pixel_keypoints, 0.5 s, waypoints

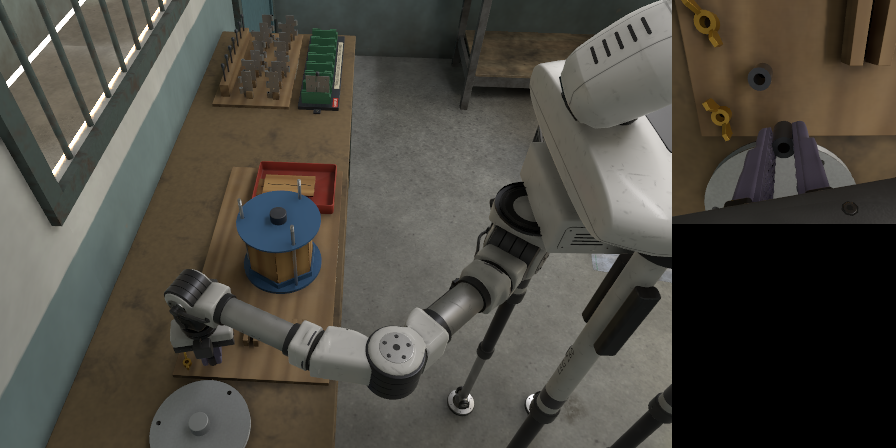R -252 271 1048, 0 68 73, 99 -12 12, 16. Camera 1829, 1 -68 -73

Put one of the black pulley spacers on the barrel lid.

R369546425375607432386604431
